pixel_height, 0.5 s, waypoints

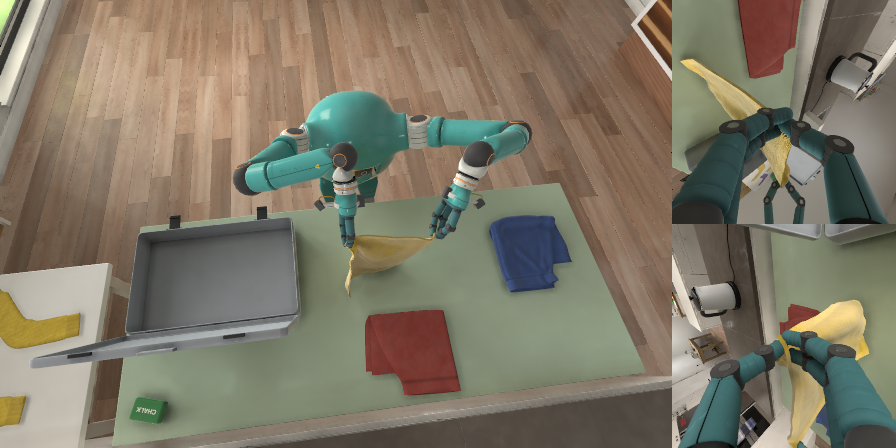R 40 857 335, 8 74 -66, -9 67 74, 0, tips 0 -6 142, 12 6 144, -12 8 145. L 292 874 369, -33 68 -65, 9 -67 -74, 0, tips 0 3 142, 12 1 142, -12 -9 146. Base. Camera 1269, 0 91 42, 100 0 0

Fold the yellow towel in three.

R353244462485500498500t500520488i500486493m500483492 L449234451485499498500t500482489i500509495m500521490 B500500500
